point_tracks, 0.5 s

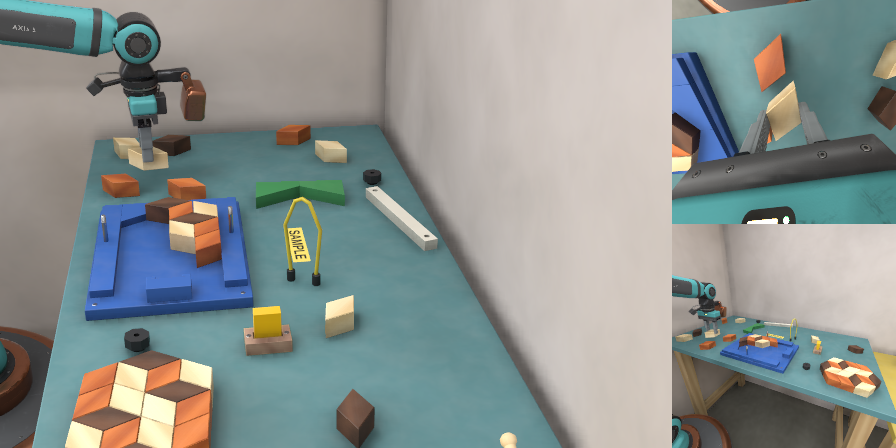R -370 -143 1820, 0 89 45, -27 -43 86, 41. Base. Camera 757, 0 -90 -44
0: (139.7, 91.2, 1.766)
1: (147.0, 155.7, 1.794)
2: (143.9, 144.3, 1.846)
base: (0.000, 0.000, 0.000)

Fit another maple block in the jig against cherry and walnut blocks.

0: (140.0, 108.5, 1.605)
1: (141.1, 178.1, 1.637)
2: (151.4, 167.3, 1.680)
